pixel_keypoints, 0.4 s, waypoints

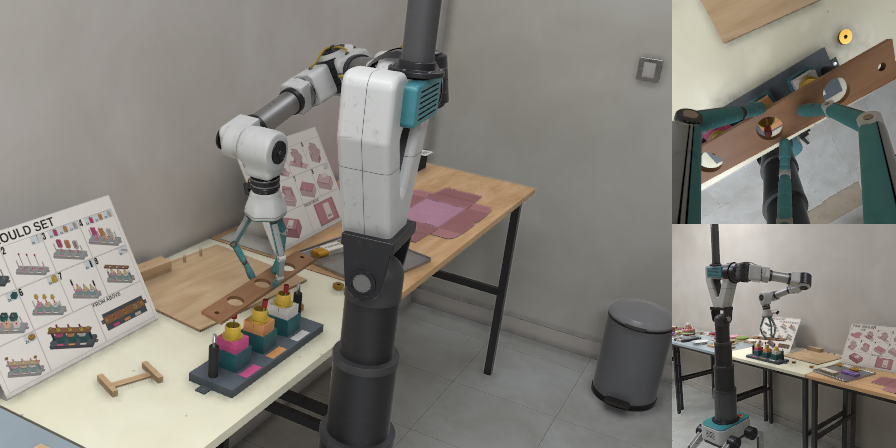R -145 108 1757, -2 88 48, 100 1 2, 47, tips 0 -31 199, 22 13 198, -27 17 200. Base. Camera 1705, 9 -93 -35

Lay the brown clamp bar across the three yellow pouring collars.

R431505504420579504445579504t500503500i500500500m505494499 B500499500
